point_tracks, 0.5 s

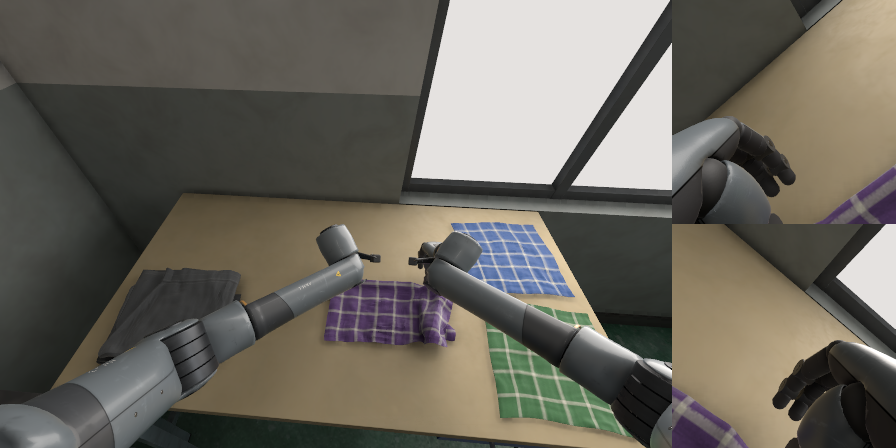R 248 134 834, 0 75 66, 9 -66 75, 39, tips 17 19 123, 26 74 125, 6 75 125, -15 75 121. L 24 119 850, -1 75 66, -9 66 -75, 39, tips 17 -19 124, 26 -74 125, 6 -75 125, -15 -74 121. Base. Head 5 45. Camera 1503, 0 -70 -72
0: (434.0, 240.6, 0.755)
1: (426.0, 279.9, 0.812)
2: (423.1, 263.3, 0.856)
3: (0.017, 0.019, 0.123)
4: (0.026, 0.074, 0.125)
5: (0.006, 0.075, 0.125)
6: (-0.015, 0.075, 0.121)
10: (345.1, 234.5, 0.770)
11: (342.8, 273.4, 0.828)
12: (344.2, 257.5, 0.871)
13: (0.017, -0.019, 0.124)
14: (0.026, -0.074, 0.125)
15: (0.006, -0.075, 0.125)
16: (-0.015, -0.074, 0.121)
base: (0.000, 0.000, 0.000)
head: (0.086, 0.785)

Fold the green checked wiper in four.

0: (454.0, 238.0, 0.693)
1: (442.2, 277.2, 0.764)
2: (438.6, 253.8, 0.808)
3: (0.016, 0.012, 0.123)
4: (0.026, 0.079, 0.125)
5: (0.006, 0.081, 0.125)
6: (-0.015, 0.080, 0.121)
10: (332.5, 230.0, 0.712)
11: (331.6, 268.8, 0.783)
12: (334.0, 246.7, 0.827)
13: (0.017, -0.013, 0.124)
14: (0.026, -0.080, 0.125)
15: (0.006, -0.081, 0.125)
16: (-0.015, -0.080, 0.121)
head: (0.088, 0.785)
